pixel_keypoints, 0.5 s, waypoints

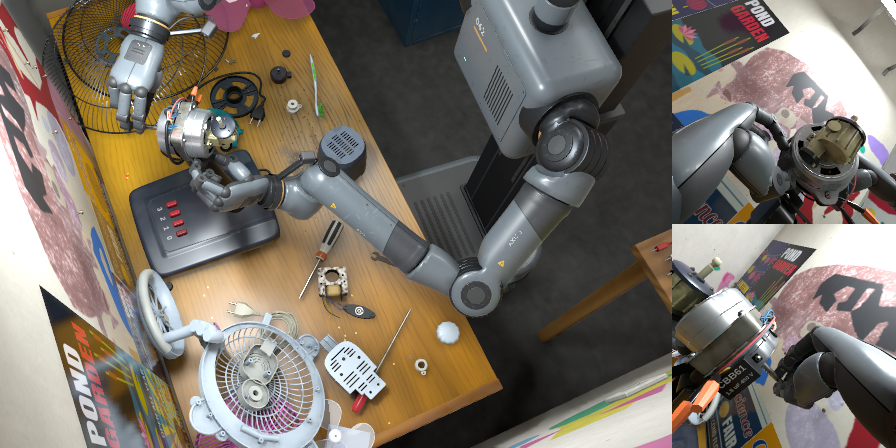R -333 -172 1121, -25 75 61, -18 59 -79, 2, tips 16 37 123, 24 56 125, 6 56 124, -14 43 56. L -241 -109 1129, -79 -59 -13, 35 -63 69, 2, tips 18 -32 107, 25 -56 108, 6 -44 67, -13 -41 59. Base. Camera 1384, 4 -38 -93

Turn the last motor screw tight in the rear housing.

R308250500306343498301350502t503517494i499489495m500495498r500500500 L416464504363396502354410500t500500500i500498500m500500507r500500508 B500500500
